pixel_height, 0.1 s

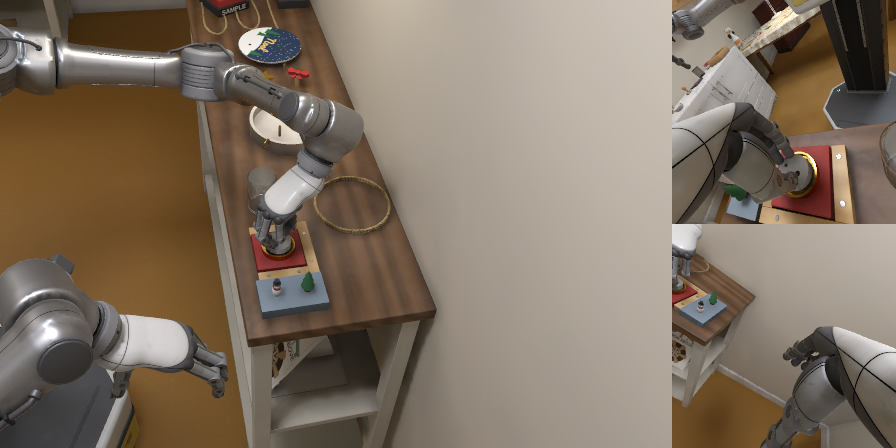R -154 791 449, 0 100 0, 98 0 19, 104, tips 9 -10 133, 25 112 135, 7 113 135, -11 113 131. L -30 930 834, 0 100 0, 71 0 70, 18, tips 16 -34 133, 25 -68 135, 7 -69 134, -11 -44 71. Camera 995, 6 73 68, 100 -8 0

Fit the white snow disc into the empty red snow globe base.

R166377204 L278235057500500500505t499503501i500498500m500498501r500500500
